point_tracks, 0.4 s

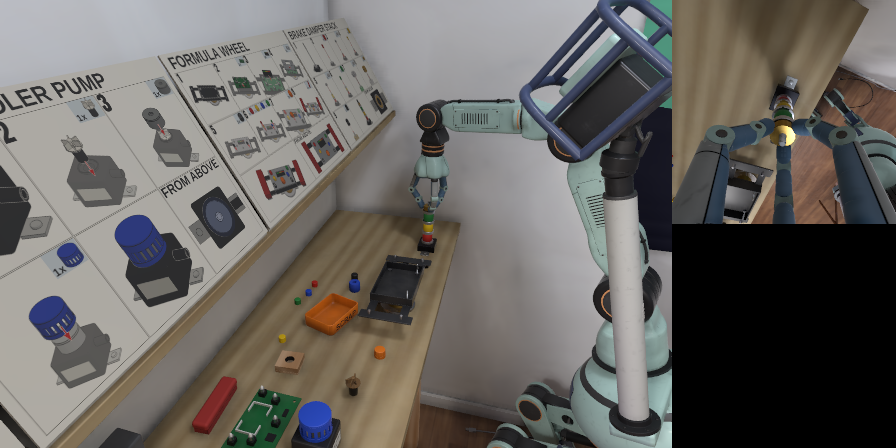R 262 -53 1366, 3 90 43, 88 18 -43, 23, tips 0 -21 146, 16 10 145, -17 9 145. Base. Camera 691, -4 -90 -43
0: (431.0, 163.2, 1.314)
1: (421.2, 202.9, 1.375)
2: (436.2, 205.4, 1.357)
3: (0.000, -0.021, 0.146)
4: (0.016, 0.010, 0.145)
5: (-0.017, 0.009, 0.145)
base: (0.000, 0.000, 0.000)

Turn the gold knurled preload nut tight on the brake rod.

0: (430.8, 163.1, 1.313)
1: (420.3, 202.6, 1.376)
2: (437.0, 205.4, 1.355)
3: (0.000, -0.024, 0.146)
4: (0.019, 0.011, 0.146)
5: (-0.020, 0.011, 0.146)
